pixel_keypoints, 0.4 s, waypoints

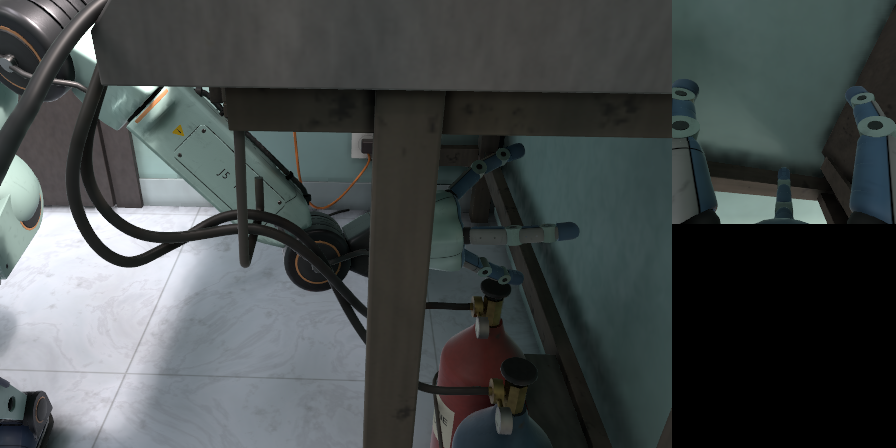R 224 -8 730, 99 -15 8, -6 -74 -67, 142, tips 0 -99 137, 71 41 147, -71 41 147. Camera 884, 0 -85 -52

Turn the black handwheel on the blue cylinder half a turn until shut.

R587536499693615448703450448t500517509i500500500m500500500
